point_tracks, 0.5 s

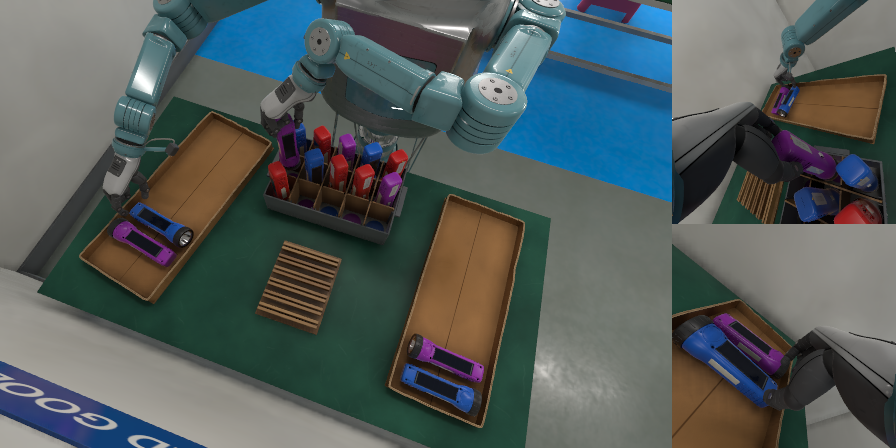R -502 -52 841, -15 53 84, -48 70 -53, 30, tips 15 16 124, 15 78 125, 6 43 74. L -112 -210 743, -2 35 94, 89 -42 17, 22, tips 15 -21 124, 15 -72 125, 7 -45 63. Base. Camera 1642, 5 -38 -93
0: (114.2, 170.4, 0.741)
1: (141.2, 195.6, 0.855)
2: (125.4, 208.9, 0.828)
3: (0.015, 0.016, 0.124)
4: (0.015, 0.078, 0.125)
5: (0.006, 0.043, 0.074)
10: (275.8, 88.0, 0.630)
11: (292.6, 123.9, 0.747)
12: (275.0, 131.0, 0.739)
13: (0.015, -0.021, 0.124)
14: (0.015, -0.072, 0.125)
15: (0.007, -0.045, 0.063)
base: (0.000, 0.000, 0.000)

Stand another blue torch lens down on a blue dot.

0: (123.0, 180.0, 0.775)
1: (147.9, 203.0, 0.889)
2: (132.9, 216.1, 0.862)
3: (0.016, 0.016, 0.124)
4: (0.015, 0.077, 0.125)
10: (275.8, 87.8, 0.630)
11: (289.5, 125.0, 0.745)
12: (278.3, 129.5, 0.740)
13: (0.017, -0.038, 0.120)
14: (0.017, -0.056, 0.121)
